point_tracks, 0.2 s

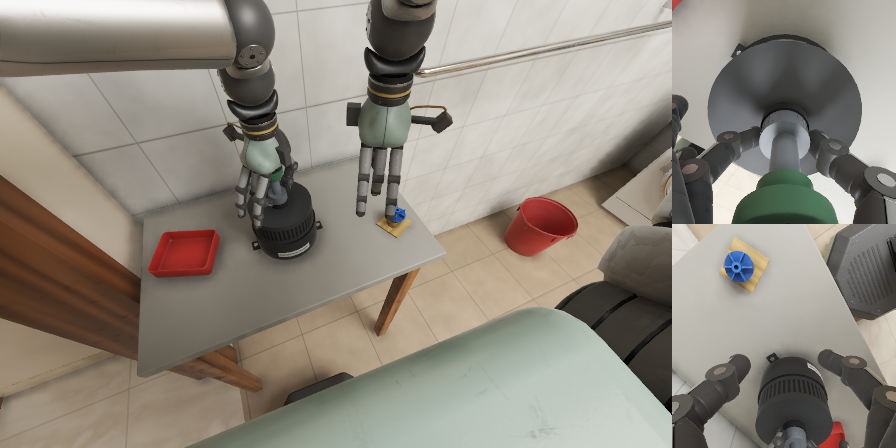R 74 -91 484, 1 61 80, -12 79 -60, 54, tips 0 -36 145, 23 103 129, 0 35 146, -23 97 134. L -123 -65 550, 1 61 79, 58 -65 50, 30, tips 0 25 144, 23 -80 144, 0 -23 146, -23 -80 144. Base. Camera 557, 0 -61 -79
0: (384.3, 112.8, 0.388)
1: (375.5, 160.8, 0.506)
2: (374.5, 187.9, 0.462)
3: (0.000, -0.036, 0.145)
4: (0.023, 0.103, 0.129)
5: (0.000, 0.035, 0.146)
6: (-0.023, 0.097, 0.134)
10: (263.9, 143.6, 0.456)
11: (284.7, 185.3, 0.563)
12: (268.2, 199.3, 0.538)
13: (0.000, 0.025, 0.144)
14: (0.023, -0.080, 0.144)
15: (0.000, -0.023, 0.146)
16: (-0.023, -0.080, 0.144)
base: (0.000, 0.000, 0.000)

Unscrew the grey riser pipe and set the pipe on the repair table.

0: (384.3, 112.7, 0.388)
1: (375.5, 160.7, 0.506)
2: (374.5, 187.9, 0.461)
3: (0.000, -0.037, 0.145)
4: (0.023, 0.104, 0.129)
5: (0.000, 0.035, 0.147)
6: (-0.023, 0.102, 0.129)
10: (263.7, 143.2, 0.456)
11: (280.0, 185.9, 0.561)
12: (271.7, 198.1, 0.539)
14: (0.023, -0.084, 0.142)
15: (0.000, -0.021, 0.146)
16: (-0.023, -0.084, 0.142)
